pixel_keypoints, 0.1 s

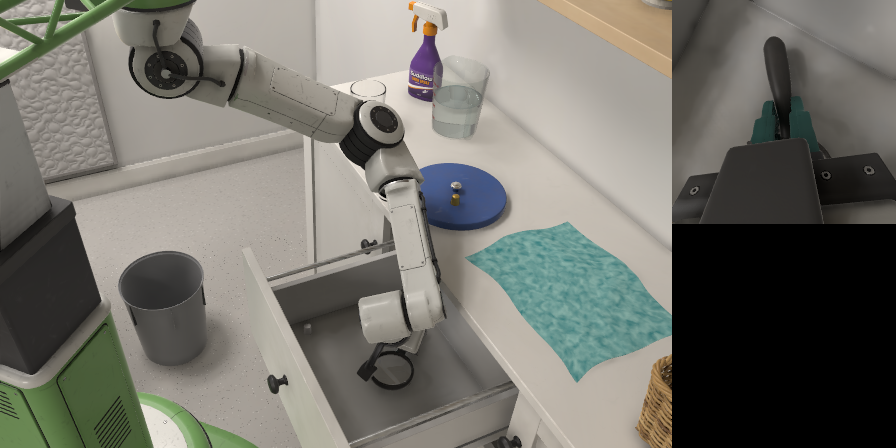R 132 226 1283, 25 34 91, 89 29 -35, 16. Camera 1038, 0 -77 -64

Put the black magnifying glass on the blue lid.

R544628484554649481562656485
